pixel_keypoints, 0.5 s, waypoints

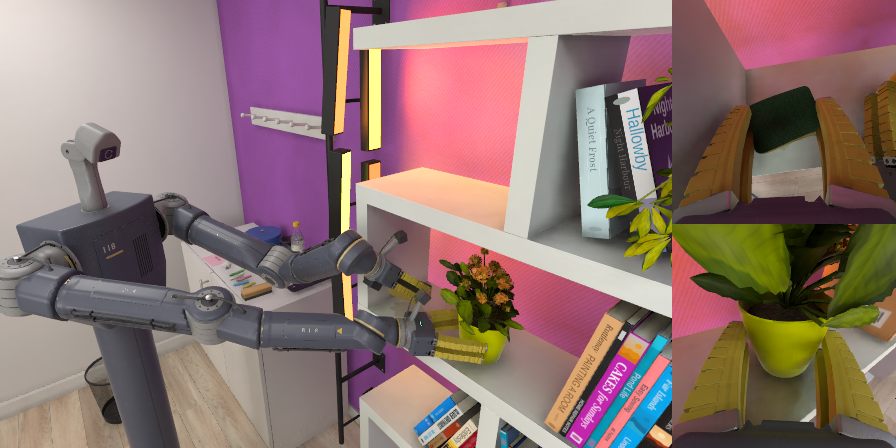R 309 247 903, 99 5 9, 6 44 -89, 87. L 192 160 1046, 68 41 61, 53 29 -79, 78. Camera 625, -3 -93 -37

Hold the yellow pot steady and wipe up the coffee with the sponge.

R584661499628641497644687503 L544564495584599499560578493
